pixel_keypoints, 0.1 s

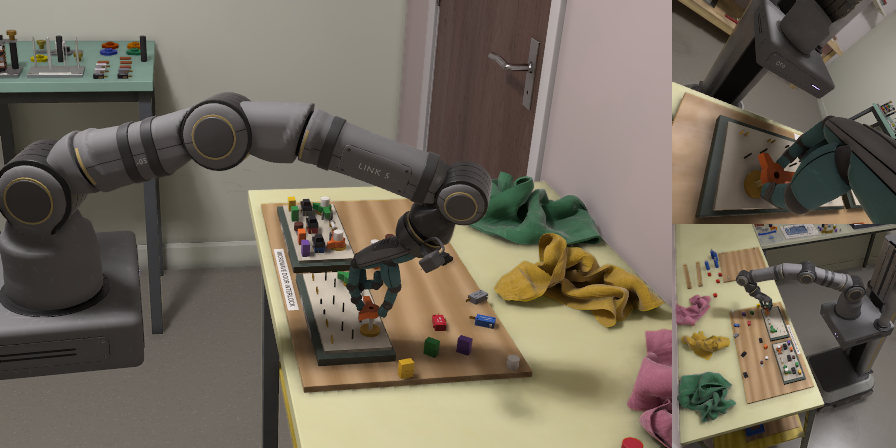R 49 113 1192, -4 90 43, -91 -22 36, 9, tips 12 25 104, 12 56 105, 5 37 53. Base. Camera 676, 4 -90 -43

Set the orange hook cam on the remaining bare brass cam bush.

R540505501542625502529620499t501510497i502491498m500500500 B500500500
